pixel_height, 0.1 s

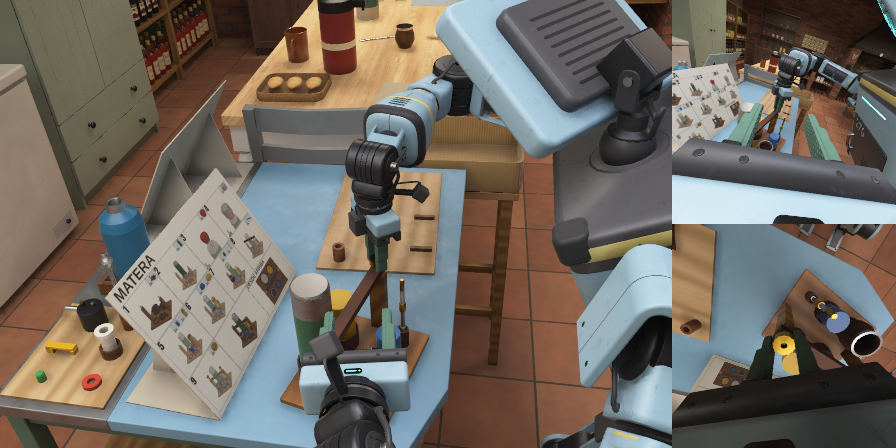R 21 729 931, 0 100 1, 38 1 -92, 27. L -14 525 553, 5 7 100, 100 -5 -5, 57. Base. Camera 909, -4 57 82, 100 8 0

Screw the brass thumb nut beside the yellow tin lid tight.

R376258181500512500490 L357321384
